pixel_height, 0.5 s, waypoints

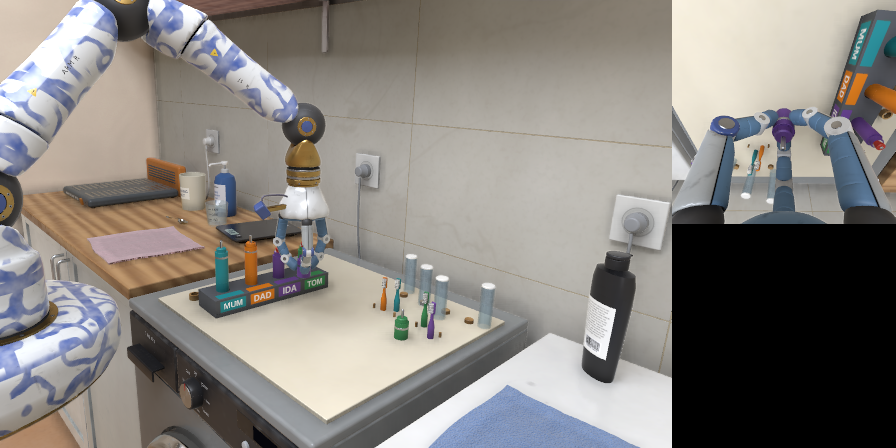R -51 316 880, 1 100 0, -22 0 97, 18, tips 0 -16 145, 14 8 145, -16 9 146. Base. Camera 441, 1 26 97, 100 -3 0

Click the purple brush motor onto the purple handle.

R283234148501500499508t500529481i463482469m537477467 B500500500
